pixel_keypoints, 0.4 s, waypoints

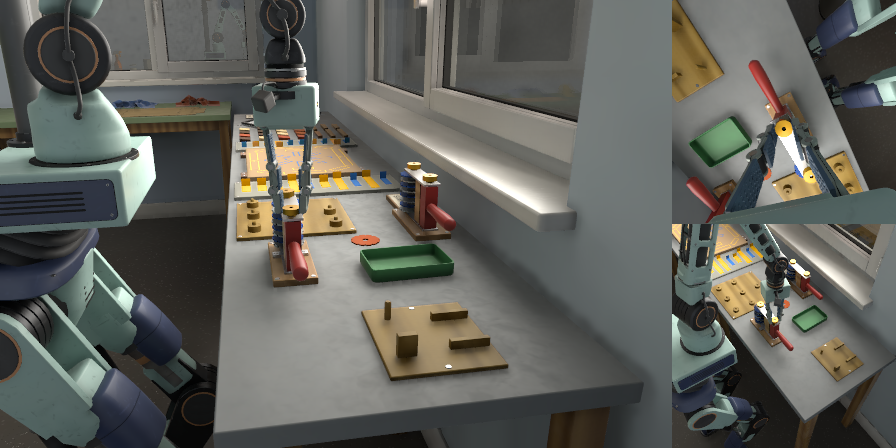R -73 -41 900, 2 95 33, -100 -1 7, 27. Base. Camera 384, -1 -95 -33

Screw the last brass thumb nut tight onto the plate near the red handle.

R451352499460466484448457513 B500500500
